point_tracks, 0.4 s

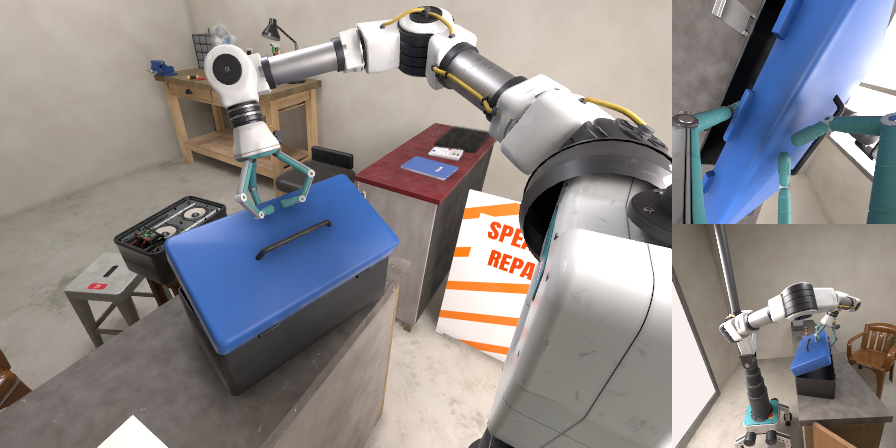R -106 10 645, 25 93 27, 59 7 -80, 54, tips 0 -68 199, 14 8 146, -13 8 146. Base. Camera 584, -1 -83 -55
0: (261.9, 168.6, 0.613)
1: (272.9, 226.8, 0.675)
2: (290.2, 229.8, 0.615)
3: (0.000, -0.068, 0.199)
4: (0.014, 0.008, 0.146)
5: (-0.013, 0.008, 0.146)
base: (0.000, 0.000, 0.000)

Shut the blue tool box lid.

0: (255.8, 184.4, 0.662)
1: (267.8, 238.2, 0.719)
2: (282.5, 240.5, 0.661)
3: (0.000, -0.064, 0.201)
